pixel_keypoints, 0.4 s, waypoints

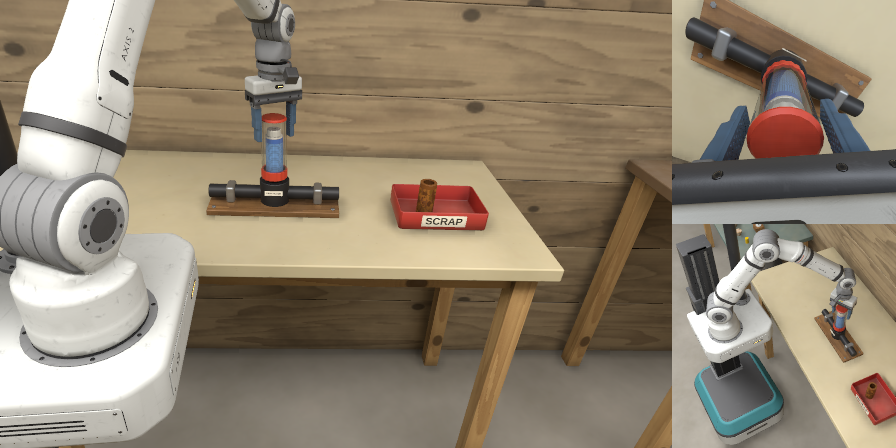R -134 -199 1036, -6 85 52, -83 25 -50, 67. Base. Camera 552, 5 -86 -52

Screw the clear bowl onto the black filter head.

R437280500441352515435373485 B500500500
